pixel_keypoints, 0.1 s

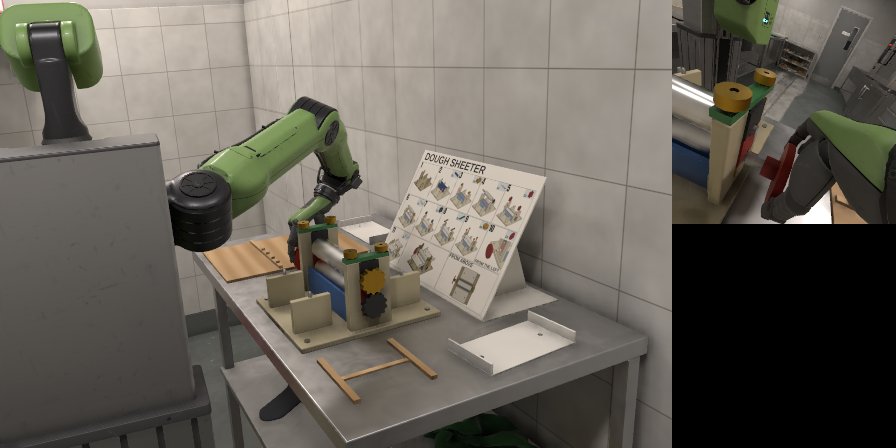R -61 72 1415, 7 100 2, -91 7 -41, 48, tips 16 4 125, 15 89 126, 6 46 63, -10 43 55. Base. Camera 533, -6 -96 -28

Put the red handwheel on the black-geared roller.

R471469497484545494463547498t501520499i501479499m500500500r500500500 B500500500
